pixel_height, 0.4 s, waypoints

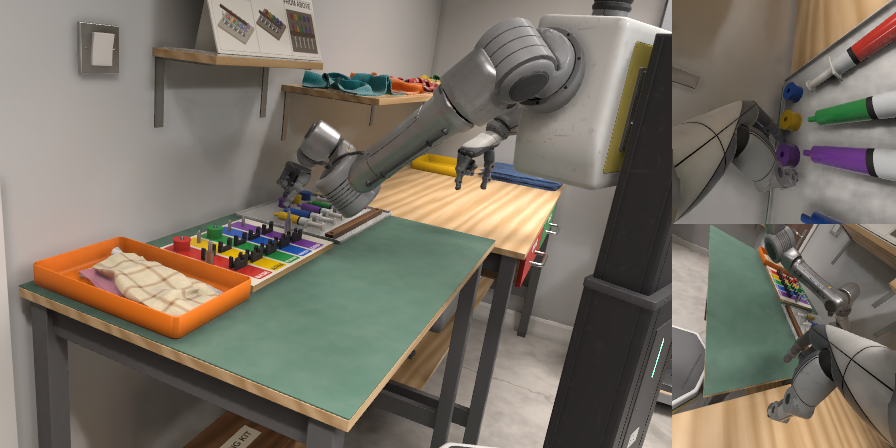R 402 305 1483, 0 100 0, -92 0 -40, 47, tips 12 8 134, 16 94 136, 7 47 81, -11 43 71. L -94 412 1514, -37 93 -7, 19 0 -98, 28, tips 14 -20 134, 16 -82 136, 7 -47 80, -11 -43 71. Base. Camera 434, 3 29 96, 99 -11 0

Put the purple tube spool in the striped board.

R471184129499499501500t500500500i500499500m500500500r500500499 L284200022500500500497t501498501i501504500m500500500r500500500 B500499500
